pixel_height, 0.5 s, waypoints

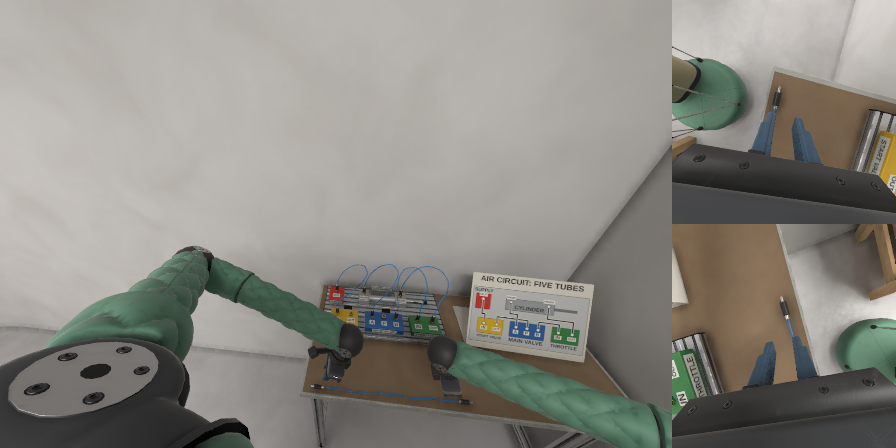R 364 820 329, 35 94 0, -17 7 -98, 24. L -33 818 371, -32 95 3, 9 -1 100, 24. Base. Camera 906, 0 53 85, 100 0 0

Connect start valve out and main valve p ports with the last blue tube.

R457389084492490497500 L329376085500500506500 B500500500
